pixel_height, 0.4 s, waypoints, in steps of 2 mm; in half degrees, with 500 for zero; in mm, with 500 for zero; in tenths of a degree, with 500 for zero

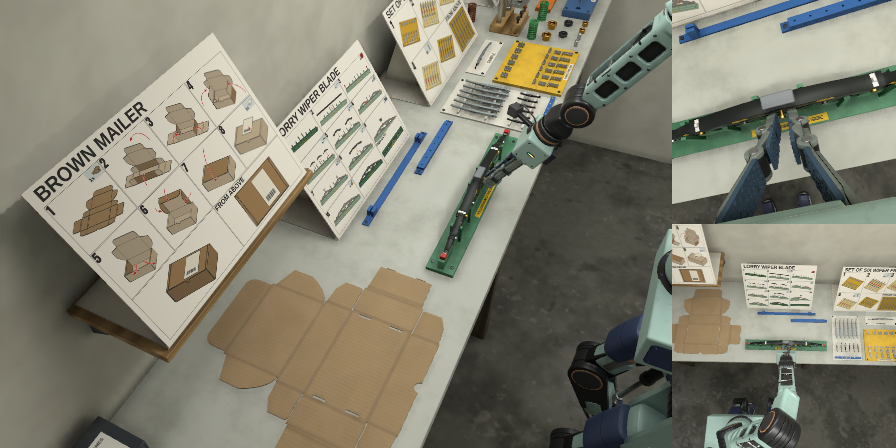R 303 990 1048, -46 86 23, 45 1 89, 12. Base. Camera 1926, -5 73 68, 100 7 0

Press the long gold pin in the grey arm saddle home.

R495177468500500499510 B501500500
